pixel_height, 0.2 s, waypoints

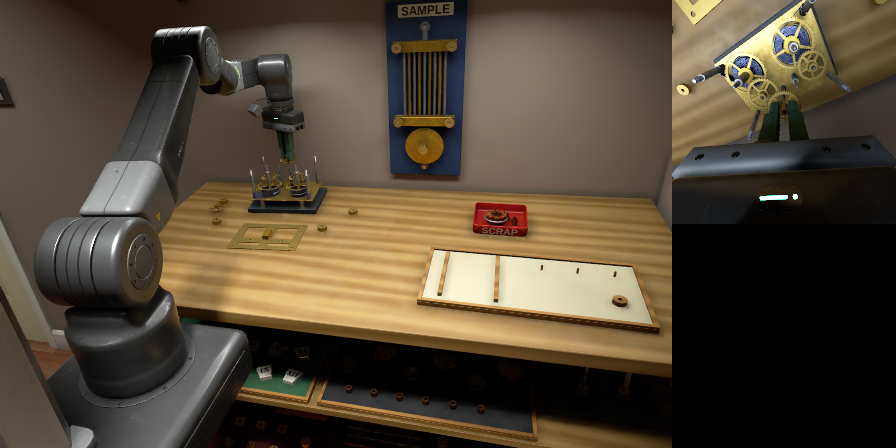R -169 462 1277, 0 100 0, -80 0 60, 10. Base. Camera 592, -4 47 88, 100 8 0

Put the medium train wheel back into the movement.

R287155126500500500490
